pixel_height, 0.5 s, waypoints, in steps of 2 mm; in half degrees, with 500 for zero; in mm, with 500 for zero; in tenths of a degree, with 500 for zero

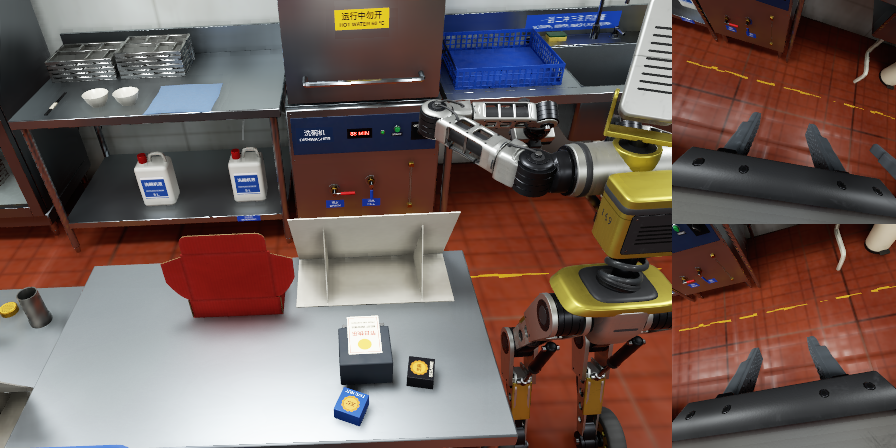R 753 920 1438, -2 82 57, 100 0 5, 63. L 513 850 1427, -3 82 57, 100 0 6, 63. Base. Camera 1867, -3 61 79, 100 5 0

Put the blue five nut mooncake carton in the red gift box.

R594163474 L520148509500500500500 B359495536
